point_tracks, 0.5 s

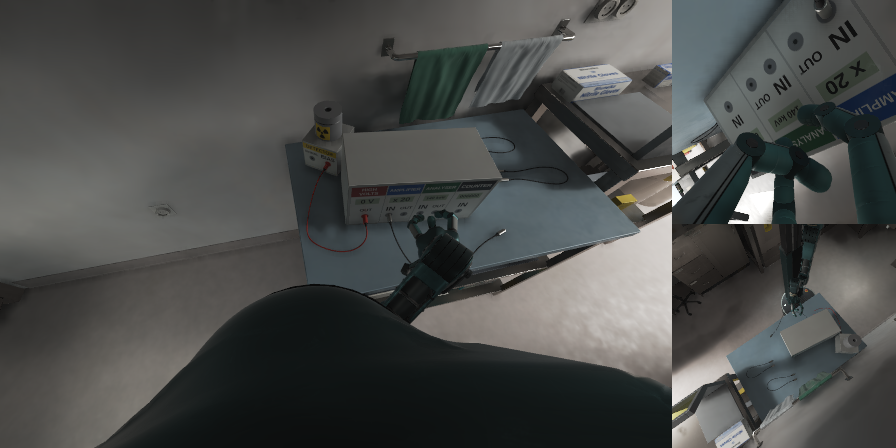R 245 -7 651, 15 -53 84, -31 -83 -47, 34, tips 0 30 106, 20 12 152, -20 12 152. Base. Camera 693, 0 -51 -86
0: (438.1, 248.8, 0.551)
1: (430.8, 229.0, 0.664)
2: (427.9, 211.5, 0.639)
3: (0.000, 0.030, 0.106)
4: (0.020, 0.012, 0.152)
5: (-0.020, 0.012, 0.152)
base: (0.000, 0.000, 0.000)

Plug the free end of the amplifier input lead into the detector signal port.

0: (441.5, 256.8, 0.575)
1: (439.2, 239.4, 0.686)
2: (441.3, 221.7, 0.660)
3: (0.000, 0.029, 0.107)
4: (0.021, 0.012, 0.153)
